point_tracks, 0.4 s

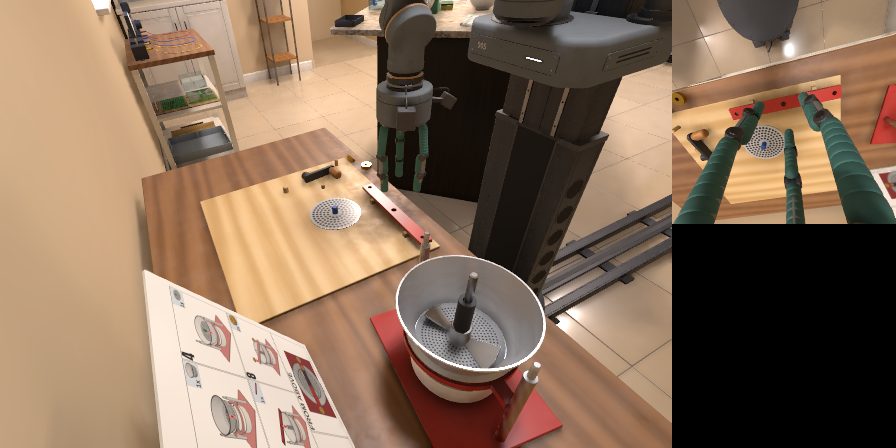R 136 -93 775, 7 77 63, 82 31 -48, 62. Camera 533, -7 -77 -63
0: (401.6, 126.0, 0.699)
1: (382.2, 174.4, 0.794)
2: (417.0, 184.1, 0.755)

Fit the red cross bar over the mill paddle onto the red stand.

0: (400.5, 133.0, 0.713)
1: (381.3, 179.4, 0.808)
2: (415.4, 189.5, 0.770)
